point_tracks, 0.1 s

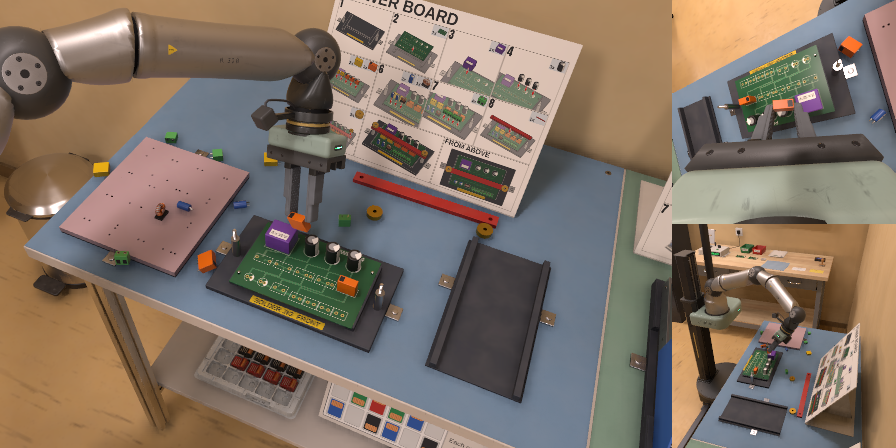R -52 -20 895, -9 95 31, -81 -25 53, 28. Base. Camera 760, 6 -65 -76
0: (306.6, 130.3, 0.857)
1: (313.2, 213.6, 0.882)
2: (288.4, 205.9, 0.908)
base: (0.000, 0.000, 0.000)

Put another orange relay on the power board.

0: (321.6, 153.0, 0.851)
1: (311.1, 234.0, 0.879)
2: (299.2, 230.0, 0.885)
